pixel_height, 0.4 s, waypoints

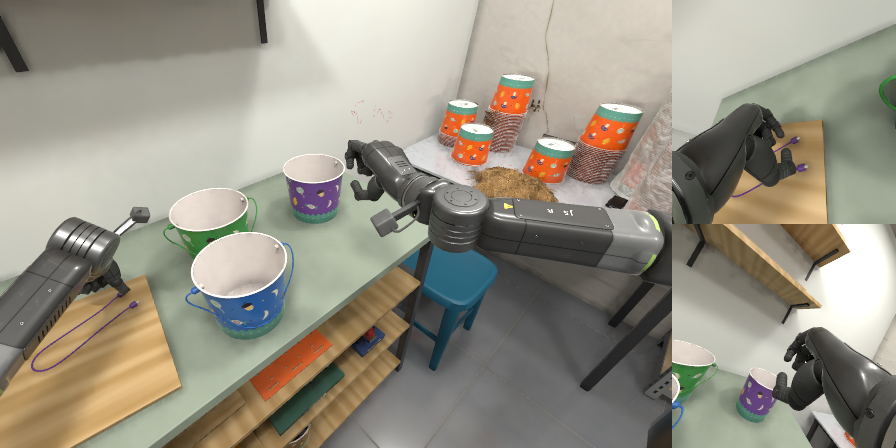R 29 285 517, -49 60 63, -25 -79 56, 9, tips 17 30 107, 18 64 108, 6 43 75, -10 40 66, -21 39 60. L -453 518 451, 6 99 11, 89 0 -46, 9, tips 17 -30 107, 18 -64 108, 7 -44 74, -10 -40 66, -21 -39 60. Base. Camera 570, 1 61 79, 100 -1 0

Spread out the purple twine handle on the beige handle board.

R349175285500500500499t500500500i500500500m500500500l499500500 L117292035500498500501t500500500i500500500m500500500r500500500l500500500 B500500500
